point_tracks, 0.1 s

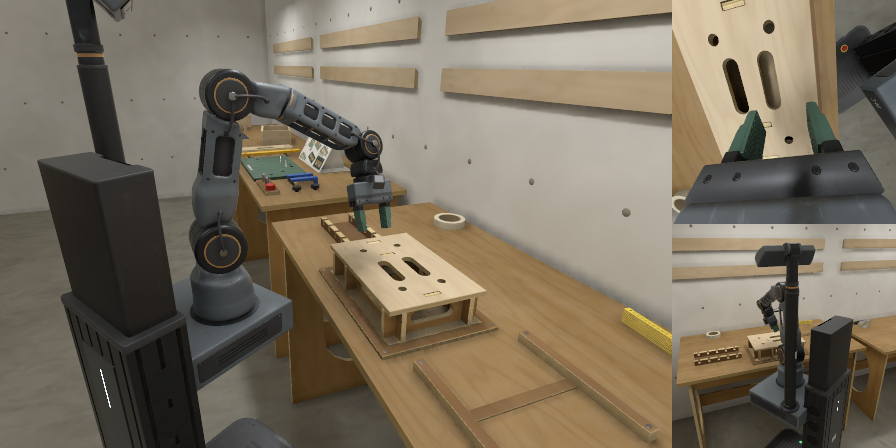R 91 2 999, 14 99 2, -94 14 -32, 52. Base. Camera 563, 0 -93 -36
0: (366.1, 174.4, 0.997)
1: (386.3, 221.8, 1.011)
2: (359.2, 225.8, 0.987)
base: (0.000, 0.000, 0.000)

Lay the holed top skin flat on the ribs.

0: (356.5, 169.0, 0.985)
1: (376.7, 217.1, 0.999)
2: (349.1, 221.0, 0.976)
